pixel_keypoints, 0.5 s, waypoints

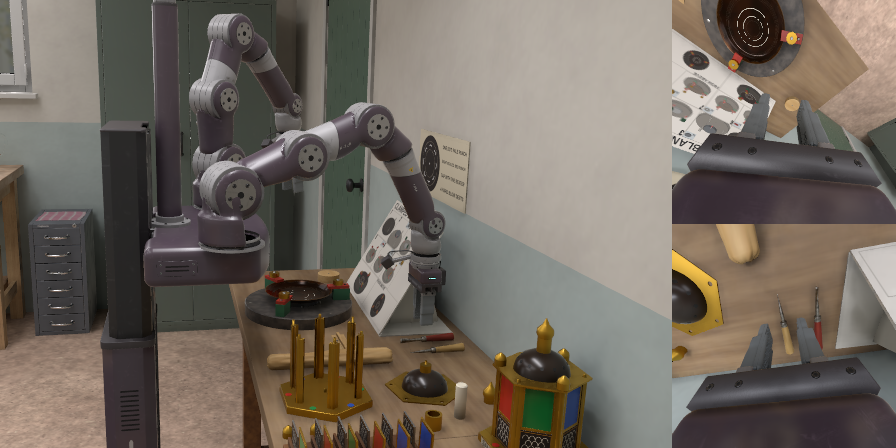R 202 215 1648, -2 97 22, -22 -22 95, 36. L -120 -104 1965, 5 96 28, -65 -18 74, 40. Base. Camera 1470, 3 -98 -22

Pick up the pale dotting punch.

R588562500589643500581630500 L453379500450440500463445500 B557496500
